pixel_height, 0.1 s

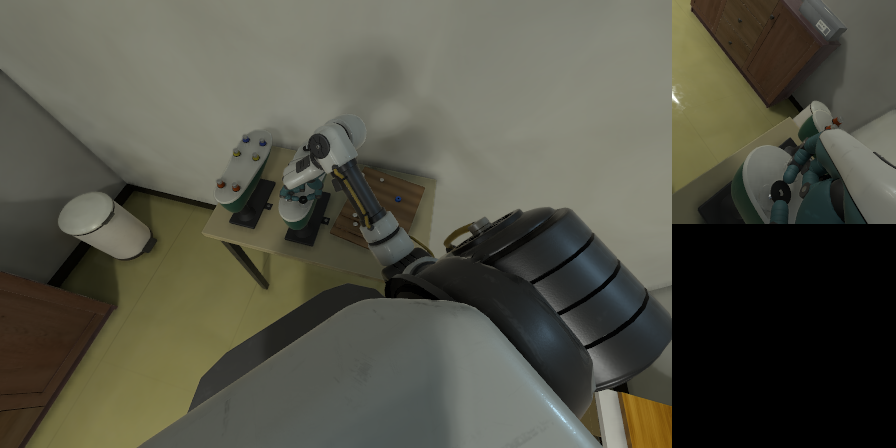R -86 587 393, 0 100 0, -99 0 -10, 9, tips 18 29 107, 18 63 108, 7 44 65, -10 43 58, -22 41 52. Base. Head -33 61. Camera 785, 0 88 48, 100 0 0

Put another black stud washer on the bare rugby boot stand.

R302199195500500500491t500503498i501495498m500500500r500500500l500500500 B500500500
